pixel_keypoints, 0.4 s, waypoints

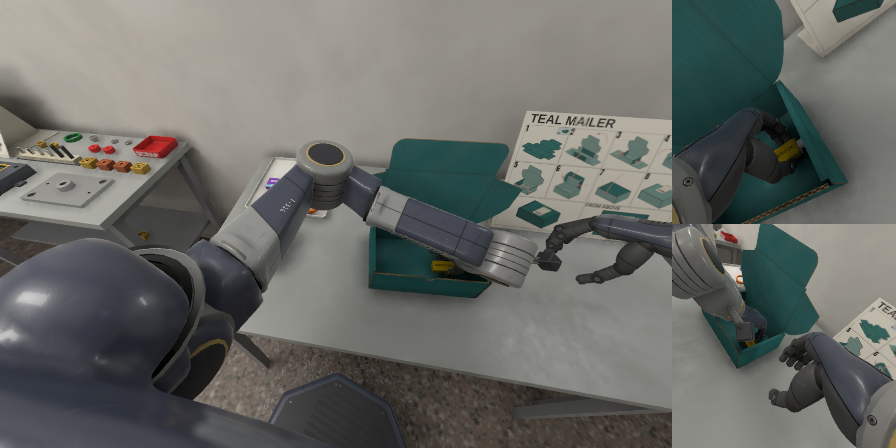R 420 70 428, -27 65 71, -42 -74 52, 46, tips 15 16 124, 21 77 125, 4 77 125, -12 77 122, -28 80 109. L 269 99 573, 0 65 76, -10 76 -65, 26, tips 16 -27 124, 24 -67 125, 7 -67 125, -10 -42 56, -22 -42 51. Base. Head 27 49. Camera 523, 0 -65 -76

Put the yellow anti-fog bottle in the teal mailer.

R808490500748582497711533503t500500500i500500500m500500500l500499500 L629515503609569511607552495t501489497i500506498m500505498r500501501l500500500 B500500500 E499500
